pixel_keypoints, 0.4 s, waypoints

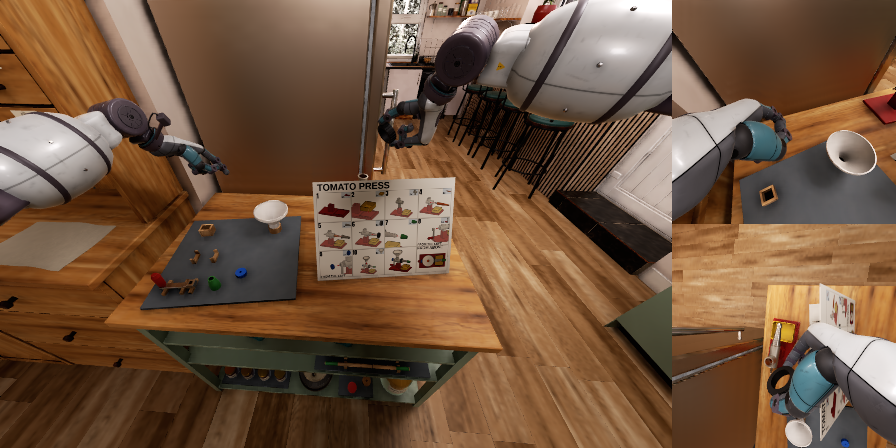R 151 -256 624, -67 -8 74, 54 64 55, 32, tips 22 22 153, 22 93 155, 8 56 79. L -409 -139 731, 36 79 49, -1 53 -85, 0, tips 45 -95 117, 41 -136 150, 7 -50 80. Base. Head -10 41. Camera 593, 0 -76 -65

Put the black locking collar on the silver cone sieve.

R611371634573374645575392615t501520497i502481497m500500500 L349382501373437501376433501t500500501i500501500m500500500 B500500500
